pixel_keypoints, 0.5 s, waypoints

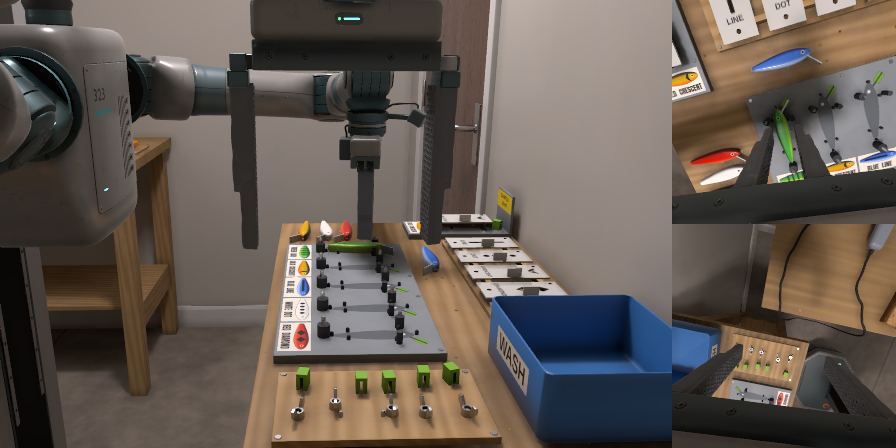R 5 3 462, -1 96 28, -99 2 -11, 128. L 51 8 1042, 0 96 29, -9 28 -95, 34. Base. Camera 350, 0 -96 -28

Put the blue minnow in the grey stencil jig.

R507265500 L561402485550510491568500480 B500500500
